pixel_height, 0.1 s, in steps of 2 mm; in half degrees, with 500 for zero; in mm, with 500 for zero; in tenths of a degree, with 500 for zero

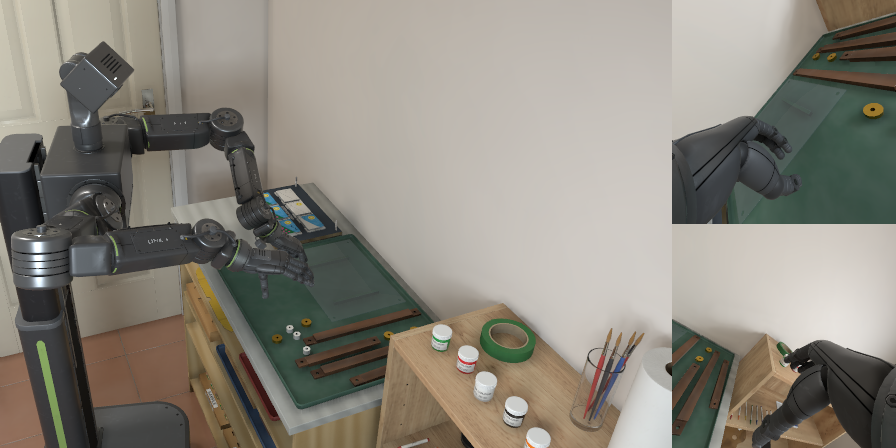R -52 843 1127, 42 91 4, 90 -42 10, 81, tips 13 -10 103, 18 89 104, 3 90 105, -11 90 102, -24 88 86. L -64 1072 1507, -1 100 0, -97 -1 -23, 28, tips 13 -19 104, 20 -60 105, 5 -60 105, -8 -34 55, -18 -33 50. Base. Camera 2000, 3 52 85, 100 -6 0

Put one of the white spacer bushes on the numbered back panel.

R286285578t500500500i500500500m500500500r500500500l500500500 L289288464500508499501t500500500i500500500m500500500r500500500l500500500 B500500500
